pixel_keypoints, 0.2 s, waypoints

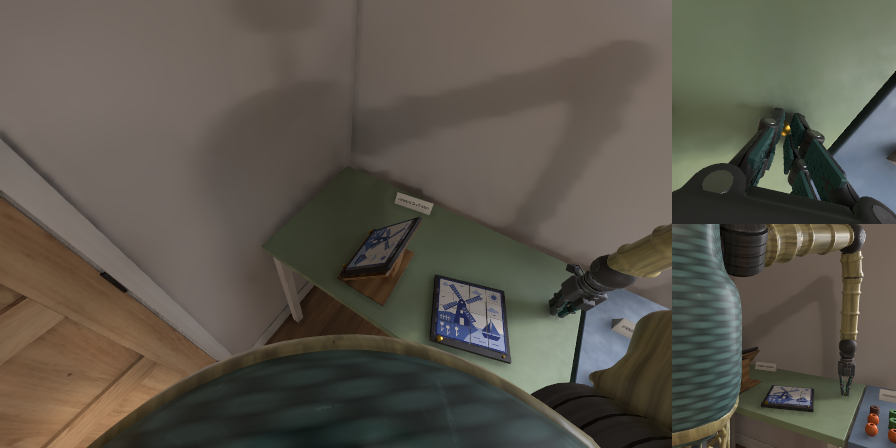R 711 266 888, 1 63 78, 94 26 -22, 11. Camera 883, 0 -64 -77

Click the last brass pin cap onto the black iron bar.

R745598498716621497723624500
